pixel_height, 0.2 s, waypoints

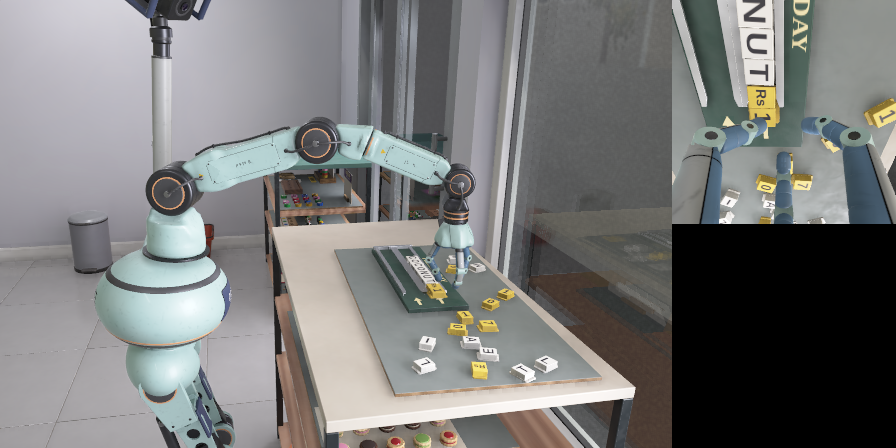R 295 584 1366, 0 100 -1, 94 0 -35, 46, tips 0 -31 146, 27 15 146, -27 15 147. Base. Camera 658, 0 31 95, 100 -1 0

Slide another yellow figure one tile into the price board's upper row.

R450277074500500500501t500500500i500501500m500501500 B498415501
